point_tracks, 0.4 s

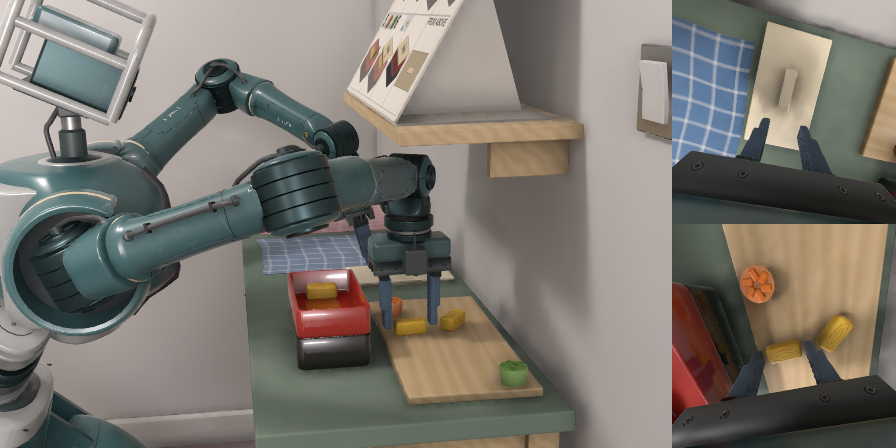R 107 135 1275, 3 97 25, 99 -7 15, 56. L 58 52 1557, 27 92 26, 12 24 -96, 39. Base. Camera 1281, -2 -97 -24
0: (407.9, 236.3, 1.245)
1: (383.1, 318.5, 1.269)
2: (434.2, 314.0, 1.280)
10: (349.4, 189.0, 1.525)
11: (370.5, 257.1, 1.528)
12: (365.1, 248.0, 1.585)
base: (0.000, 0.000, 0.000)

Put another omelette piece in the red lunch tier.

0: (408.2, 241.4, 1.247)
1: (382.8, 323.2, 1.271)
2: (433.8, 319.0, 1.282)
